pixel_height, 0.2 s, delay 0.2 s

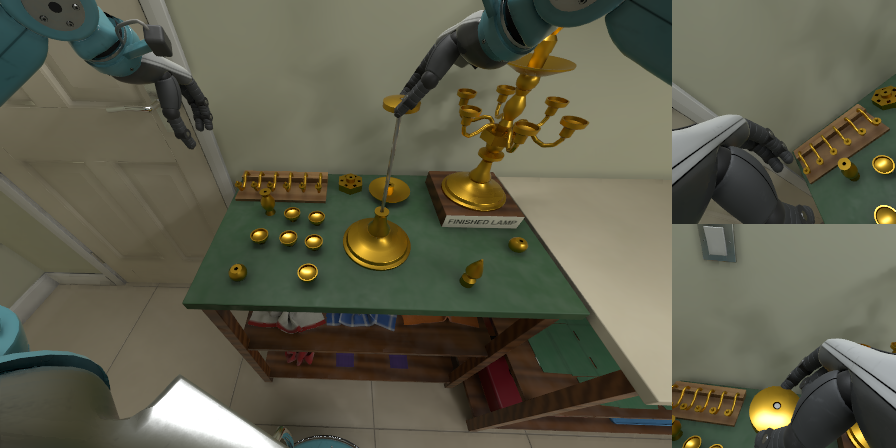R 105 143 404, -57 81 16, 27 0 96, 32, tips 14 15 124, 14 79 125, 6 45 63. L -247 203 422, 7 100 1, 3 0 -100, 50, tips 15 -14 124, 24 -79 125, 7 -79 125. Base. Camera 489, 0 72 69, 100 0 0

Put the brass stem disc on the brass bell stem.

R395149261500500500485t504535490i505464489m500500500 L195131286500500500501t500500500i499500500m500500500 B500500500
